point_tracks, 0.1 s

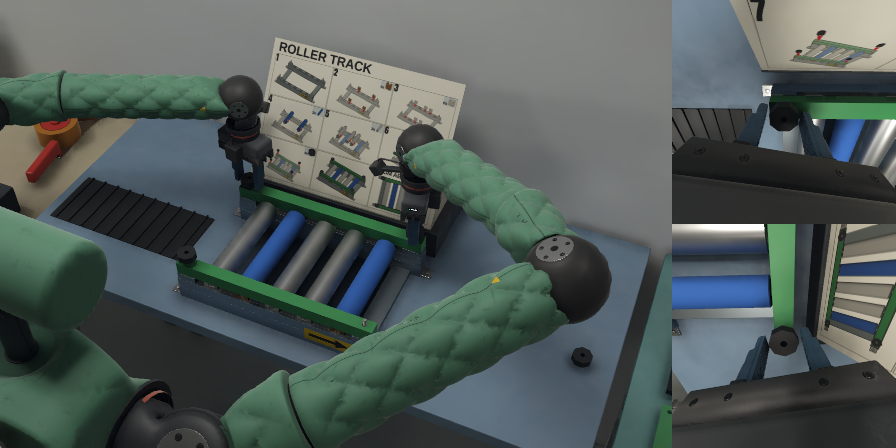R 157 12 1728, 2 72 69, 23 -68 70, 44. L -184 -95 1845, 1 72 69, 79 41 -45, 44. Base. Camera 1322, -1 -72 -69
0: (417.2, 183.6, 1.645)
1: (411.6, 240.4, 1.705)
2: (416.8, 218.3, 1.750)
10: (243.3, 132.8, 1.762)
11: (259.6, 183.9, 1.830)
12: (236.8, 171.9, 1.859)
base: (0.000, 0.000, 0.000)

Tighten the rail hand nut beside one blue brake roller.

0: (417.2, 183.9, 1.645)
1: (419.1, 240.4, 1.706)
2: (409.3, 218.6, 1.751)
10: (243.4, 132.8, 1.762)
11: (263.0, 179.5, 1.841)
12: (233.5, 176.1, 1.850)
